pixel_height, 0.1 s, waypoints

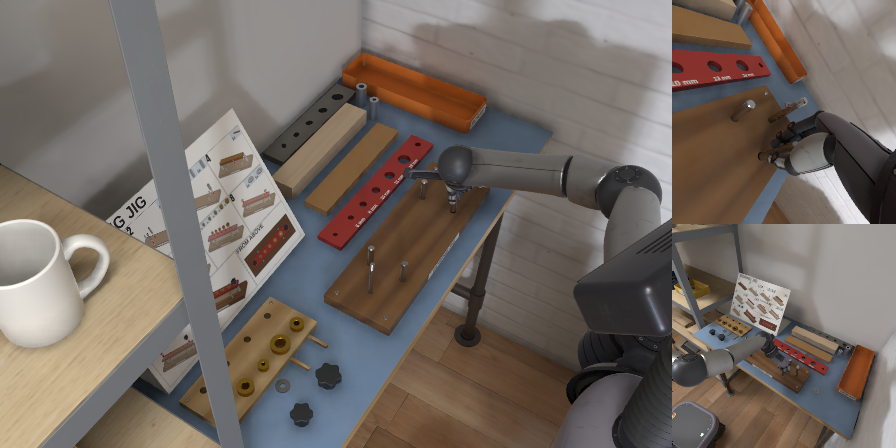R 240 1047 1023, 0 100 0, 38 0 92, 5, tips 13 30 105, 20 46 105, 4 48 105, -8 35 48. Base. Camera 1113, 0 74 67, 100 0 0

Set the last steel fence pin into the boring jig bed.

R454197060500499500495t500507498i499499499m500495498r500500500 B500501500
